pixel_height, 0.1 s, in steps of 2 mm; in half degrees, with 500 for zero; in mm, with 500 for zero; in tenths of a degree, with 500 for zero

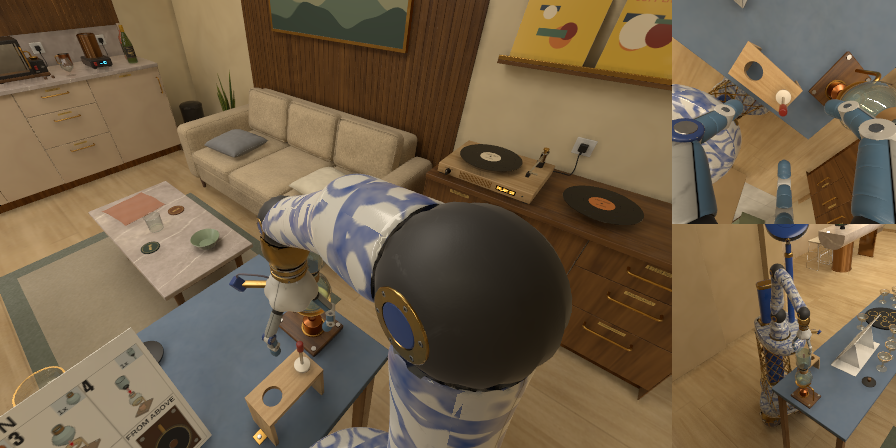R -77 540 367, -1 100 0, 51 1 86, 102, tips 0 -59 146, 51 30 147, -51 30 147. Base. Camera 1621, 0 62 78, 100 0 0

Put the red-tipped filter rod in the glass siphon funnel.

R296331532500500500501i500500500m499501500 B500500500
